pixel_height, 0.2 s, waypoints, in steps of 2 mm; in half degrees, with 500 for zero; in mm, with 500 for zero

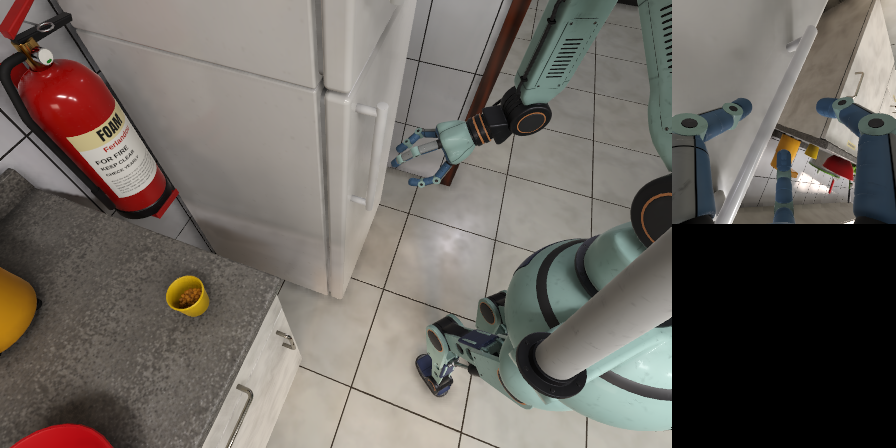R 152 623 533, -81 58 -3, 3 -1 -100, 74, tips 0 -45 147, 40 23 146, -39 22 147. Camera 1510, 0 86 52, 100 0 0

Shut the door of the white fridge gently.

done
